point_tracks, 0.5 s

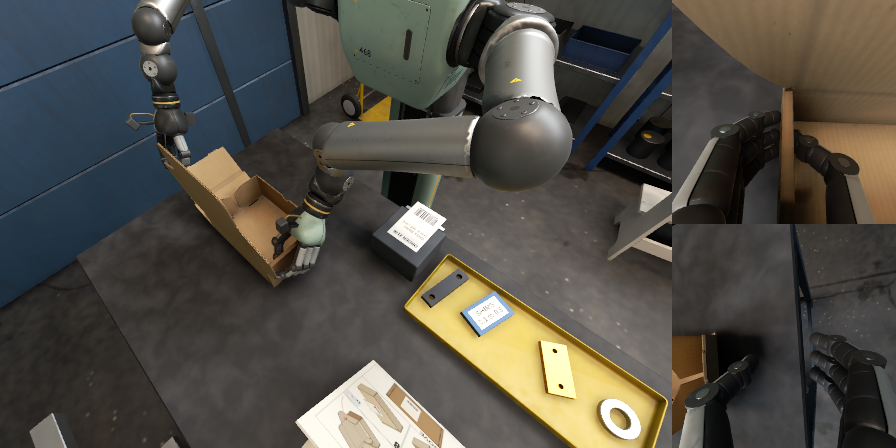R -419 -158 818, -3 88 48, -68 -37 63, 58, tips 0 -38 145, 23 37 147, 0 38 147, -23 37 147. L -115 95 662, -48 82 30, -70 -57 44, 6, tips 0 12 144, 23 -11 146, 0 -11 146, -23 -11 146. Base. Camera 632, -5 -57 -82
0: (169.3, 118.0, 0.760)
1: (185.2, 168.1, 0.793)
2: (174.8, 160.9, 0.842)
3: (0.000, -0.038, 0.145)
4: (0.023, 0.037, 0.147)
5: (0.000, 0.038, 0.147)
6: (-0.023, 0.037, 0.147)
10: (307.2, 221.0, 0.627)
11: (278.6, 262.7, 0.668)
12: (285.9, 270.1, 0.657)
13: (0.000, 0.012, 0.144)
14: (0.023, -0.011, 0.146)
15: (0.000, -0.011, 0.146)
16: (-0.023, -0.011, 0.146)
base: (0.000, 0.000, 0.000)

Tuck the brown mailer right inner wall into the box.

0: (185.9, 119.5, 0.734)
1: (193.6, 171.8, 0.742)
2: (184.1, 166.9, 0.798)
3: (0.000, -0.039, 0.145)
5: (0.000, 0.037, 0.147)
10: (309.0, 224.0, 0.641)
11: (280.3, 266.1, 0.676)
12: (285.9, 271.7, 0.667)
13: (0.000, 0.007, 0.141)
14: (0.023, -0.009, 0.145)
15: (0.000, -0.009, 0.145)
16: (-0.023, -0.008, 0.145)
